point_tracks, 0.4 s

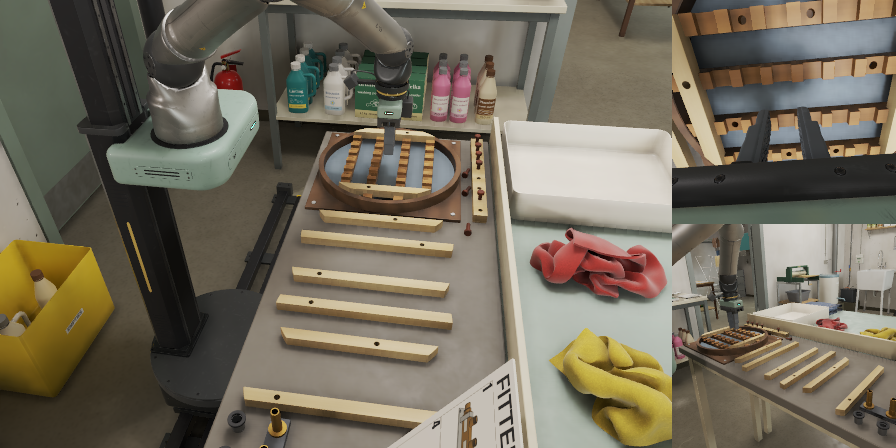R 119 -175 1206, 2 78 62, 17 -62 77, 26. Base. Camera 703, -2 -78 -62
0: (390.6, 94.0, 1.131)
1: (387.5, 149.6, 1.188)
2: (389.4, 139.2, 1.223)
base: (0.000, 0.000, 0.000)

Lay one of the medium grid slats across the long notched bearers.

0: (385.7, 119.2, 1.051)
1: (382.5, 177.5, 1.108)
2: (384.7, 165.5, 1.143)
